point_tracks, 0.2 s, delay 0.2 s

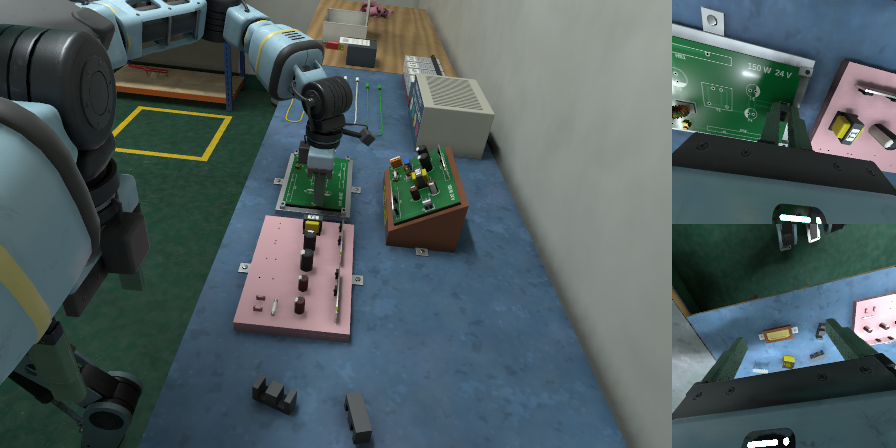R -198 87 402, -9 80 59, 5 -58 81, 110. L -35 -58 969, -9 81 58, -6 58 -81, 12. Base. Camera 545, 9 -80 -59
0: (69.9, 209.1, 0.332)
1: (63.7, 391.6, 0.349)
2: (133.3, 273.6, 0.455)
10: (322.3, 141.6, 0.899)
11: (317.3, 198.8, 0.956)
12: (318.7, 190.5, 0.982)
base: (0.000, 0.000, 0.000)

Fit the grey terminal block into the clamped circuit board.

0: (69.8, 209.1, 0.332)
1: (63.7, 391.6, 0.349)
2: (133.3, 273.7, 0.455)
10: (322.1, 144.4, 0.902)
11: (317.2, 200.7, 0.961)
12: (318.3, 193.4, 0.984)
